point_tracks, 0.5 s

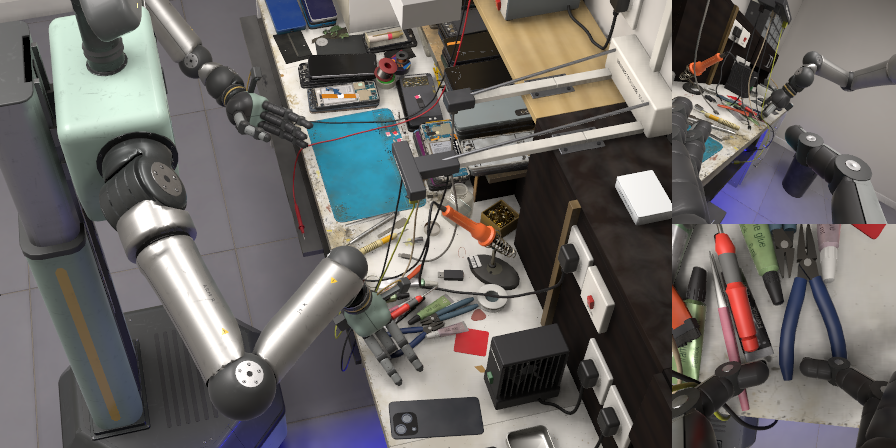R 93 210 1946, 37 51 78, 41 66 -63, 24, tips 0 -21 128, 23 103 129, 0 21 131, -23 103 129. L -135 -179 2095, 48 55 -69, -85 8 -53, 67, tips 0 10 145, 23 -85 142, 0 -74 147, -23 -85 142. Camera 1642, -2 -63 -77
0: (361.8, 306.0, 1.852)
1: (379.1, 325.8, 1.960)
2: (389.5, 342.9, 1.932)
3: (0.000, -0.021, 0.128)
4: (0.023, 0.103, 0.129)
5: (0.000, 0.021, 0.131)
6: (-0.023, 0.103, 0.129)
10: (243.9, 107.1, 2.178)
11: (249.7, 135.5, 2.073)
12: (287.1, 134.1, 2.118)
13: (0.000, 0.010, 0.145)
14: (0.023, -0.085, 0.142)
15: (0.000, -0.074, 0.147)
16: (-0.023, -0.085, 0.142)

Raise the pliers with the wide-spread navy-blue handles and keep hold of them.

0: (362.0, 306.9, 1.854)
1: (380.8, 329.2, 1.957)
2: (388.4, 341.5, 1.937)
3: (0.000, -0.017, 0.129)
4: (0.023, 0.102, 0.130)
5: (0.000, 0.013, 0.131)
6: (-0.023, 0.102, 0.129)
10: (244.0, 107.0, 2.178)
11: (249.9, 135.5, 2.072)
12: (287.2, 134.1, 2.118)
14: (0.023, -0.084, 0.142)
16: (-0.023, -0.084, 0.142)
